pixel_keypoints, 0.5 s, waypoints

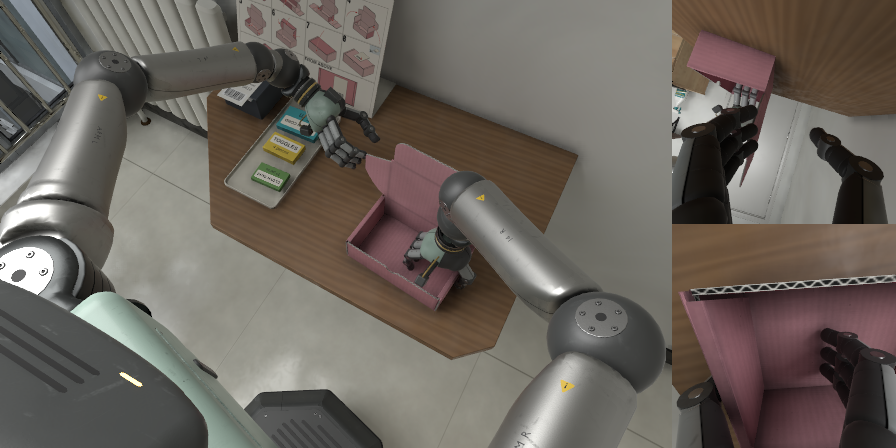R 210 94 949, 3 45 89, -82 -50 29, 84, tips 0 -52 145, 23 49 147, 0 50 146, -23 50 146. L 59 -163 970, 73 67 11, 51 -65 56, 60, tips 0 39 145, 23 -38 147, 0 -38 147, -23 -38 147. Base. Camera 913, -6 -47 -88

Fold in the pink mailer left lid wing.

R609533506624590503577549507t500501500i500501501m500500500r500500501 L508338512560383469530415480t500500500i500500500m500500500r500500500 B500500500
